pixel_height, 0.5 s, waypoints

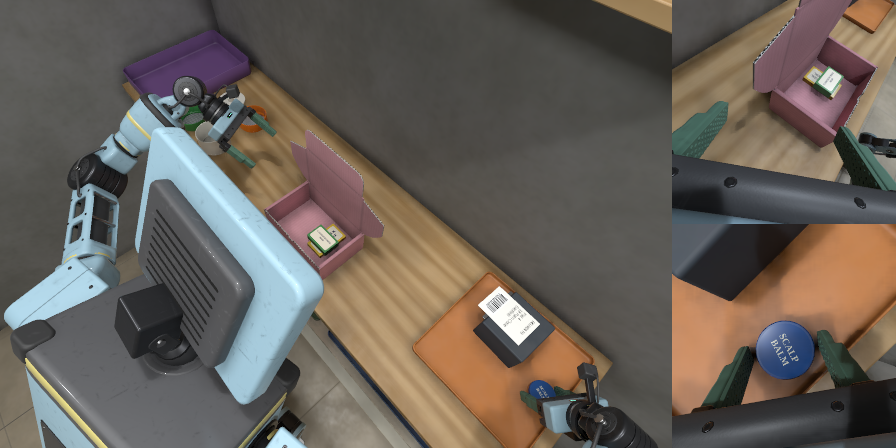R 441 868 92, -5 91 40, 99 0 11, 67. L -202 701 664, 73 62 -29, -36 -1 -93, 110. Base. Camera 890, -1 85 52, 100 1 0

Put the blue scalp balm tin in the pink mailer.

R544394029500500500477 L260146189500500500500 B500500500
